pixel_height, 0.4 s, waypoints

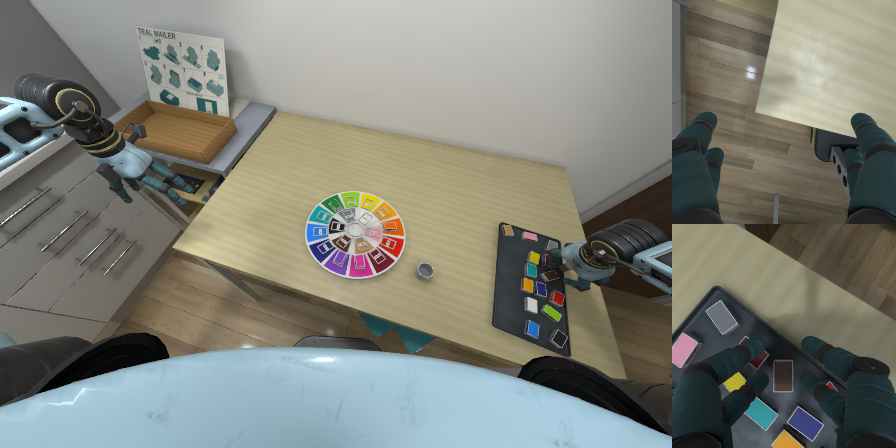R 603 555 204, 41 90 11, 26 0 -97, 30, tips 19 -23 131, 19 23 131, -19 23 131, -19 -22 131. L -423 414 340, 0 100 0, 100 0 -5, 112, tips 19 66 131, 19 -66 131, -19 -66 131, -19 66 131. Base. Camera 610, 0 85 52, 100 0 0

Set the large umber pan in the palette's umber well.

R559272029500500501501i500500500m500499500r500500500 L157193195 B500500500
